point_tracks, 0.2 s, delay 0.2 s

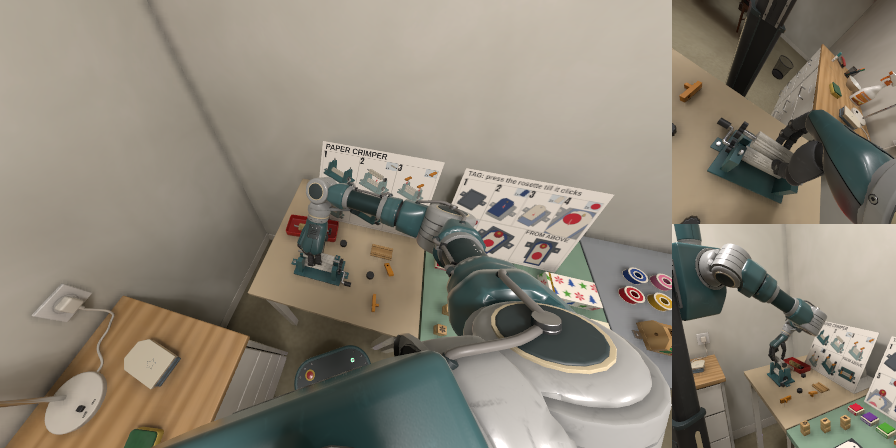R -54 102 720, 0 56 83, -29 79 -53, 21, tips 15 28 124, 24 64 125, 6 64 125, -10 42 56, -22 42 51. Base. Head -17 57. Camera 779, 0 -54 -84
0: (315.7, 235.6, 0.620)
1: (320.4, 249.1, 0.731)
2: (316.1, 260.3, 0.709)
3: (0.015, 0.028, 0.124)
4: (0.024, 0.064, 0.125)
5: (0.006, 0.064, 0.125)
6: (-0.010, 0.042, 0.056)
7: (-0.022, 0.042, 0.051)
base: (0.000, 0.000, 0.000)
head: (-0.294, 1.000)

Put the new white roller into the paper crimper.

0: (315.2, 236.8, 0.623)
1: (319.1, 251.9, 0.730)
2: (316.6, 259.2, 0.716)
3: (0.017, 0.050, 0.117)
4: (0.022, 0.052, 0.121)
5: (0.006, 0.055, 0.121)
6: (-0.010, 0.042, 0.057)
7: (-0.021, 0.042, 0.051)
